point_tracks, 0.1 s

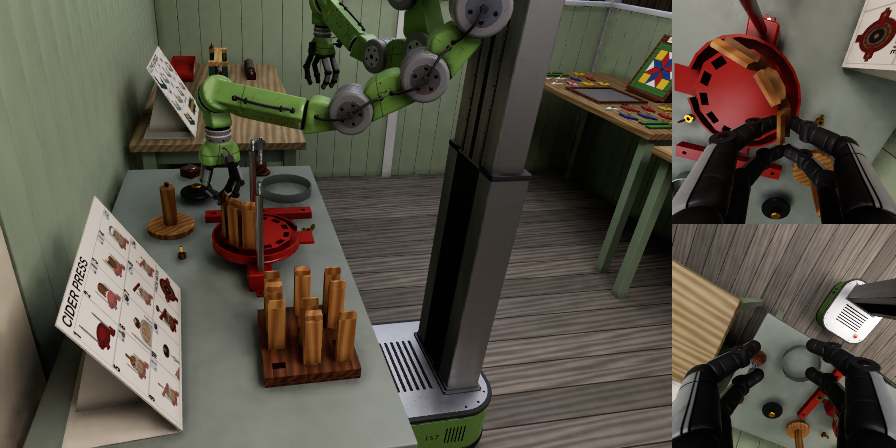R -52 -484 1772, -5 87 48, 69 38 -62, 50, tips 18 -33 147, 18 33 147, -18 33 146, -18 -32 146. L -283 -69 1288, -5 87 48, -89 18 -42, 8, tips 18 11 146, 18 -13 146, -18 -4 146, -18 6 146. Base. Camera 765, 6 -87 -48
0: (321.1, 44.7, 1.714)
1: (312.9, 79.1, 1.793)
2: (326.7, 83.4, 1.750)
3: (0.018, -0.033, 0.147)
4: (0.018, 0.033, 0.147)
5: (-0.018, 0.033, 0.146)
6: (-0.018, -0.032, 0.146)
10: (218.2, 149.6, 1.230)
11: (215.4, 196.1, 1.282)
12: (226.5, 194.3, 1.294)
13: (0.018, 0.011, 0.146)
14: (0.018, -0.013, 0.146)
15: (-0.018, -0.004, 0.146)
16: (-0.018, 0.006, 0.146)
base: (0.000, 0.000, 0.000)

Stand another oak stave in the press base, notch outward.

0: (321.0, 44.7, 1.714)
1: (312.8, 79.1, 1.793)
2: (326.6, 83.5, 1.750)
10: (218.4, 151.0, 1.232)
11: (217.1, 197.0, 1.286)
12: (225.0, 195.7, 1.294)
13: (0.018, -0.004, 0.139)
14: (0.018, 0.009, 0.135)
15: (-0.018, 0.019, 0.132)
16: (-0.018, -0.016, 0.133)
